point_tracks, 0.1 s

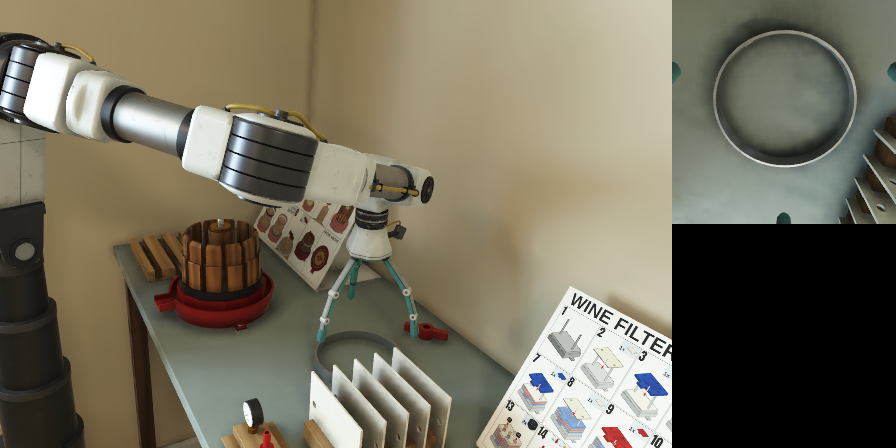R 51 189 1105, -6 93 36, 19 37 -91, 175, tips 0 -102 197, 88 51 196, -88 51 196. Base. Camera 674, 6 -93 -37
0: (366.2, 264.5, 1.061)
1: (350.3, 296.1, 1.193)
2: (374.0, 349.0, 1.016)
3: (0.000, -0.102, 0.197)
4: (0.088, 0.051, 0.196)
5: (-0.088, 0.051, 0.196)
base: (0.000, 0.000, 0.000)

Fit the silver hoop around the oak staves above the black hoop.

0: (365.5, 285.3, 1.074)
1: (350.4, 314.2, 1.207)
2: (373.2, 369.7, 1.029)
3: (0.000, -0.101, 0.196)
4: (0.088, 0.051, 0.197)
5: (-0.089, 0.051, 0.196)
